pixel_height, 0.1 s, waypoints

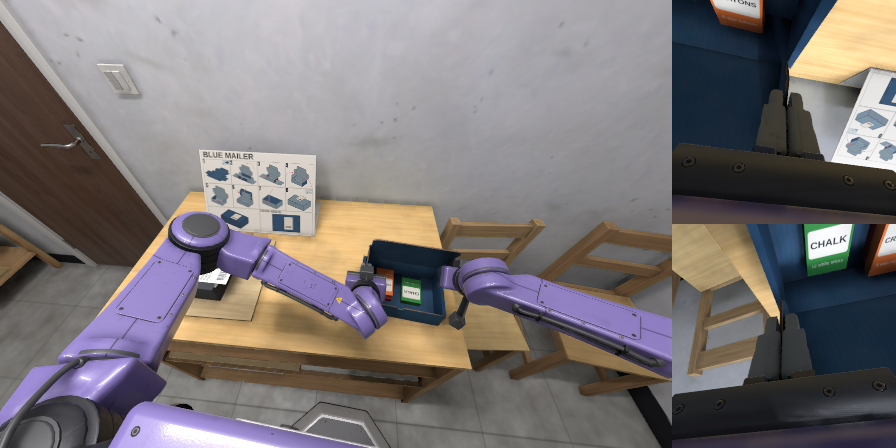R 299 582 322, 12 86 49, -97 0 23, 6. L 84 593 362, 14 56 82, -99 2 16, 6. Base. Head 9 48. Camera 734, 0 74 67, 100 0 0

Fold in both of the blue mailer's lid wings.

R446286139517498496498 L364274127518502498499 B500500500 E501498
